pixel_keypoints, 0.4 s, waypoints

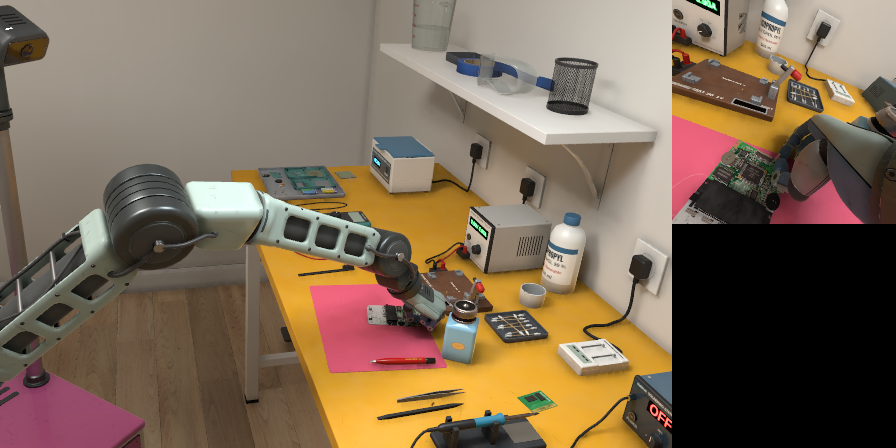R 166 192 1292, -10 75 66, 99 11 2, 0, tips 15 32 90, 16 45 91, 6 38 54, -9 35 48, -18 35 44. Camera 702, 6 -91 -41

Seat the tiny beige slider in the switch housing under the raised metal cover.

R596582501t500503498i500496498m500500500r500500500l500500500
